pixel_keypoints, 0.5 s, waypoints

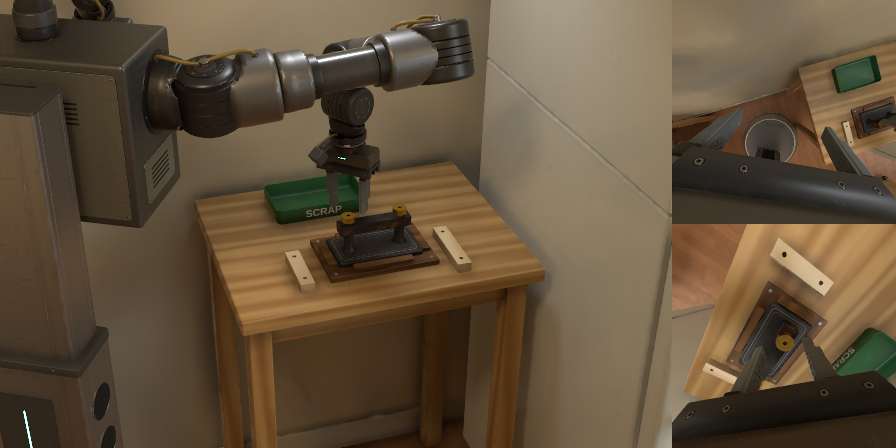R 24 -40 2052, 2 86 51, -89 -22 40, 52. L -404 -272 1972, 9 64 76, 98 10 -19, 110. Base. Camera 1930, -1 -86 -51

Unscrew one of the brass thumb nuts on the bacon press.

R511398506525486507499476504 L263201500313281500247273500 B500500501
